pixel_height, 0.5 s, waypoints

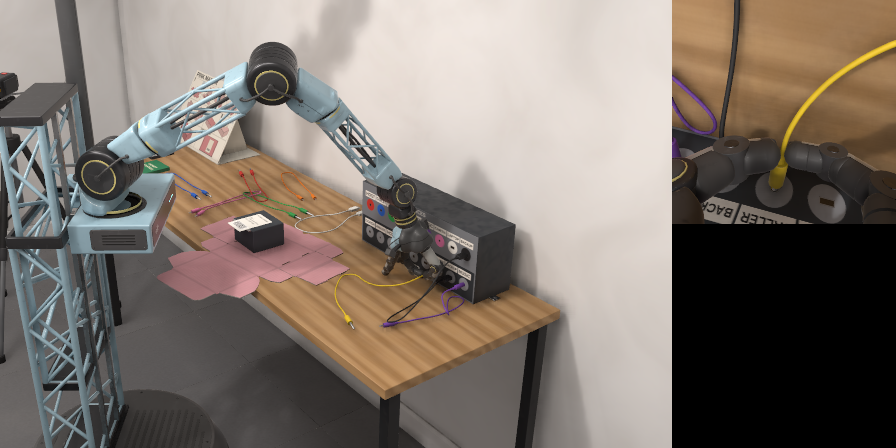R 243 1073 1969, 31 95 5, -65 17 74, 2, tips 0 -15 159, 30 121 160, 0 11 161, -30 124 157. Base. Camera 1112, 0 42 91, 100 0 0

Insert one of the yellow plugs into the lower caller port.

R426275036500500500498t500519487i500492506m500469477r500490508 B500500500
